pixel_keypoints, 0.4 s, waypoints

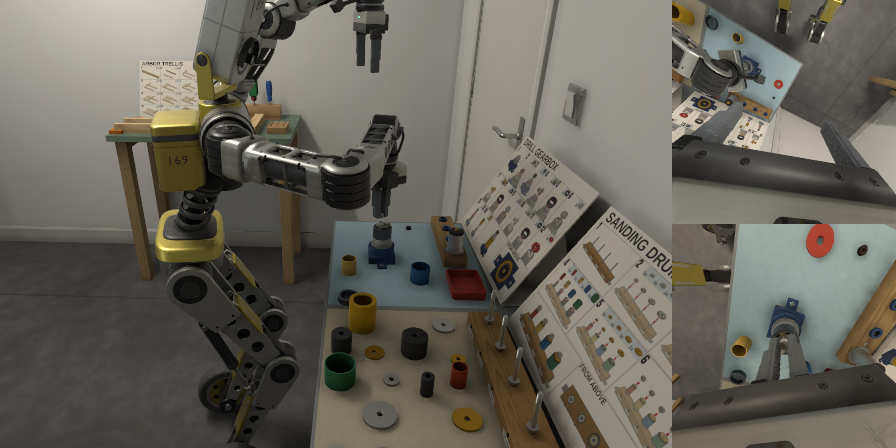R 110 -30 1207, -1 90 43, 88 -20 44, 12. L 77 -392 1200, 0 90 43, -23 -42 88, 110. Base. Camera 613, 0 -90 -43

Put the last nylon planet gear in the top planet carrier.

R545421505540489507546488503 L532181500 B500500500
